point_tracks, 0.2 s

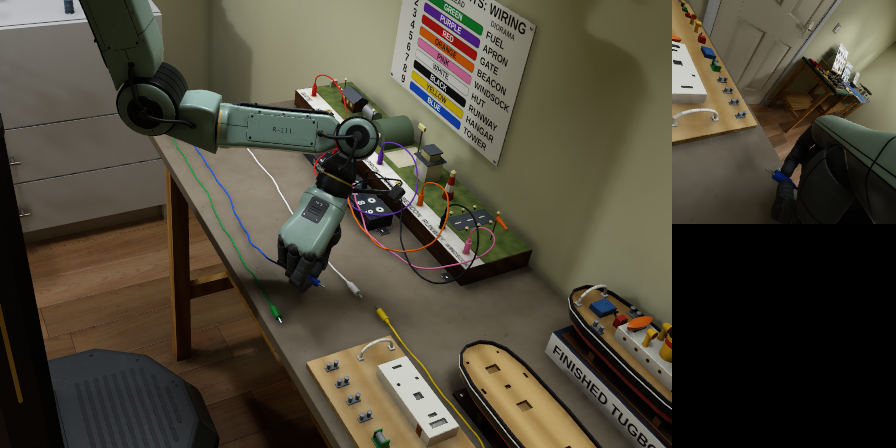R -49 102 1274, -16 79 59, -53 44 -73, 0, tips 21 43 128, 25 66 130, 8 53 77, -13 50 69. Base. Camera 916, 10 -79 -60
0: (316.4, 227.2, 1.203)
1: (309.6, 279.3, 1.281)
2: (303.2, 285.1, 1.267)
3: (0.021, 0.043, 0.128)
4: (0.025, 0.066, 0.130)
5: (0.008, 0.053, 0.077)
6: (-0.013, 0.050, 0.069)
base: (0.000, 0.000, 0.000)

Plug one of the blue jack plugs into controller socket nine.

0: (330.5, 202.5, 1.193)
1: (315.9, 254.9, 1.271)
2: (312.0, 261.3, 1.255)
3: (0.025, 0.058, 0.120)
4: (0.028, 0.050, 0.120)
5: (0.008, 0.054, 0.076)
6: (-0.013, 0.050, 0.068)
